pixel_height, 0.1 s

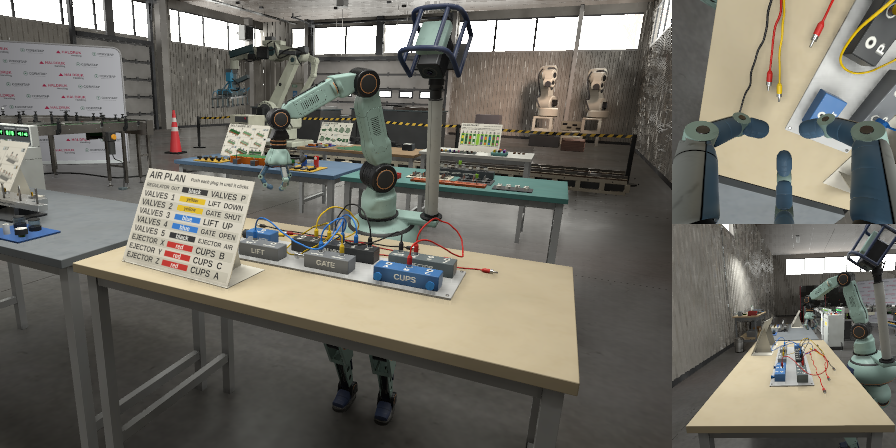R -201 327 1716, 0 100 0, -50 0 -87, 37, tips 0 -27 133, 23 13 133, -23 13 133. Base. Camera 510, 1 25 97, 100 -3 0

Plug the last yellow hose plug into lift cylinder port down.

R277195157500465500501t500500500i500500500m500500500 B500500500
